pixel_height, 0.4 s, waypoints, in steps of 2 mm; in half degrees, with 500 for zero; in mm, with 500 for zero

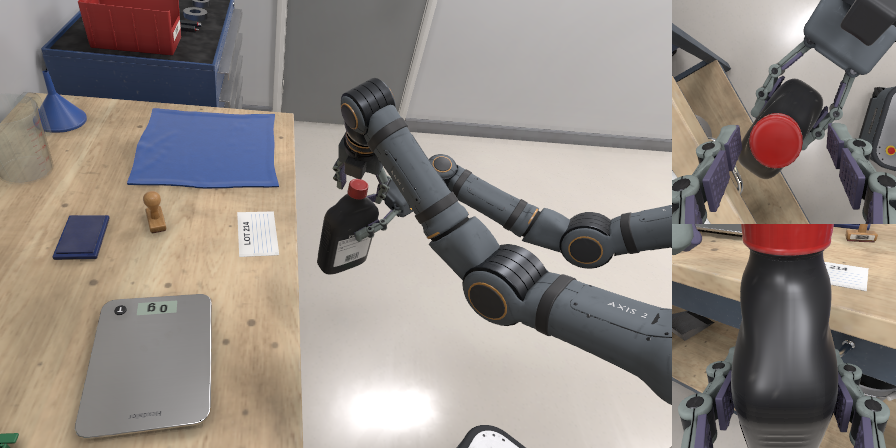R 124 624 690, -81 34 -48, -51 0 86, 57. L 120 521 679, 13 93 34, 92 1 -39, 68. Camera 1537, 9 67 73, 99 -14 0

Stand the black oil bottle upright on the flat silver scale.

R356182509498504501478 L363140560527441495500
